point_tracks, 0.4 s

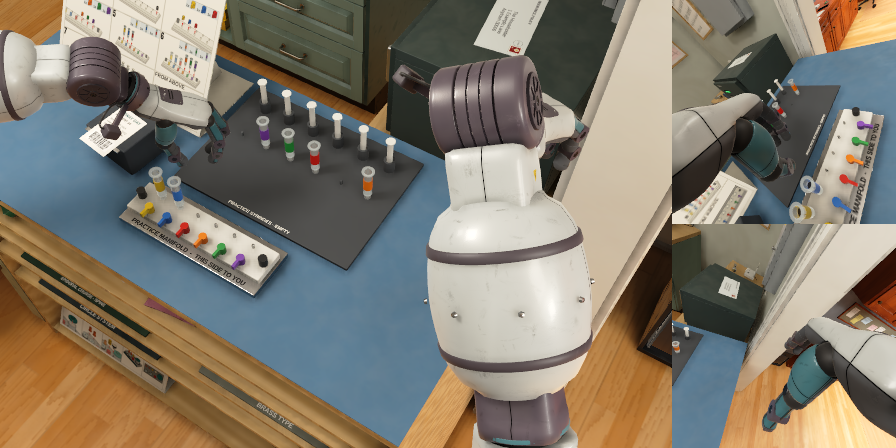R 211 -51 881, 2 57 82, 76 -54 36, 119, tips 21 -14 152, 30 130 154, 6 130 155. L -254 -127 1348, 4 57 82, -95 27 -15, 33, tips 21 -31 153, 34 -85 155, 9 -85 154. Base. Camera 1189, -2 -57 -82
0: (532.4, 109.9, 0.782)
1: (471.7, 211.5, 0.856)
2: (550.8, 150.7, 0.906)
3: (0.021, -0.014, 0.152)
4: (0.030, 0.130, 0.154)
5: (0.006, 0.130, 0.155)
10: (181.8, 107.3, 1.250)
11: (180.9, 157.3, 1.345)
12: (209.6, 149.7, 1.352)
13: (0.021, -0.031, 0.153)
14: (0.034, -0.085, 0.155)
15: (0.009, -0.085, 0.154)
base: (0.000, 0.000, 0.000)

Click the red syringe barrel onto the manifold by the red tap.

0: (533.2, 110.2, 0.783)
1: (472.3, 211.7, 0.856)
2: (551.4, 151.1, 0.906)
10: (239.5, 90.5, 1.270)
11: (234.0, 140.7, 1.364)
12: (262.2, 133.4, 1.372)
14: (0.034, -0.084, 0.155)
15: (0.009, -0.084, 0.154)
